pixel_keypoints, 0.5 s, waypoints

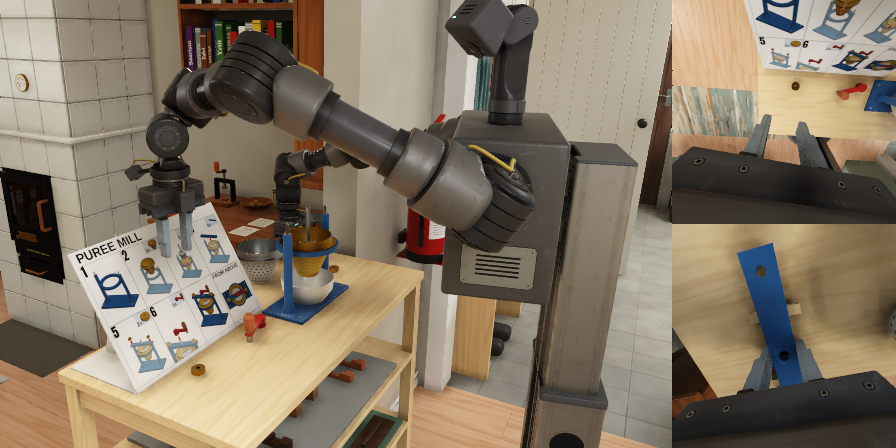R -141 99 1785, -1 95 31, -48 27 -84, 32. L -296 43 1075, -1 95 31, 61 -24 75, 36. Base. Camera 680, 1 -95 -32

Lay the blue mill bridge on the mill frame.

R459430414459489410459493422 L336439500 B500500500
